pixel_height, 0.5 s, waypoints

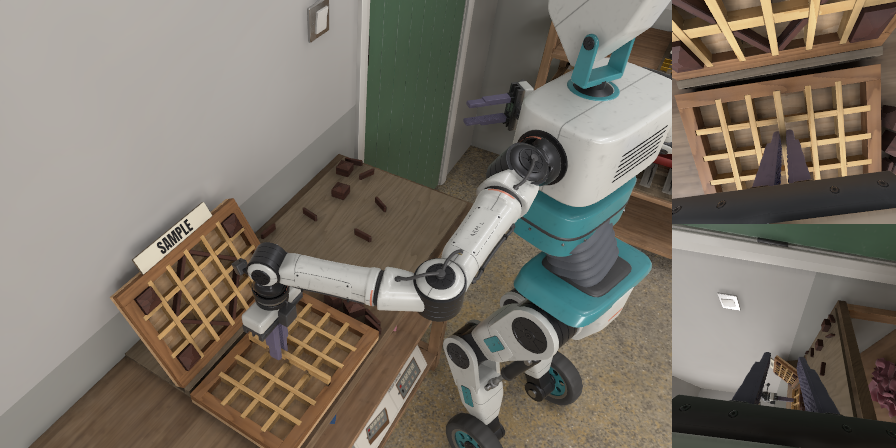R 368 875 1386, -97 0 -24, 0 100 0, 45. L -120 1017 710, 1 100 0, 55 0 84, 9. Base. Camera 1070, 0 68 73, 100 0 0

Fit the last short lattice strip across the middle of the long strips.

R469112195 L278350045500500500491 B500500500
